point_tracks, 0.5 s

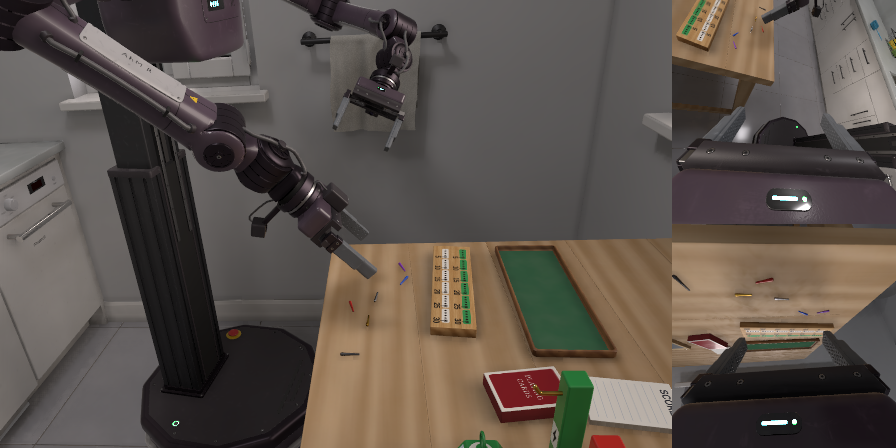R 43 40 817, 72 61 34, -4 -45 89, 110. L 57 -195 1119, -37 87 -32, -92 -39 0, 110. Camera 489, -6 -90 -44
0: (306.7, 201.2, 0.776)
1: (366.4, 270.2, 0.759)
2: (358.8, 229.8, 0.875)
10: (380.2, 89.4, 1.157)
11: (333.9, 121.5, 1.119)
12: (389.1, 144.7, 1.119)

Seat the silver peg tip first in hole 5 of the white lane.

0: (309.5, 200.9, 0.778)
1: (369.7, 269.2, 0.761)
2: (359.8, 229.9, 0.878)
10: (380.0, 89.3, 1.158)
11: (333.7, 121.5, 1.119)
12: (389.0, 144.7, 1.119)
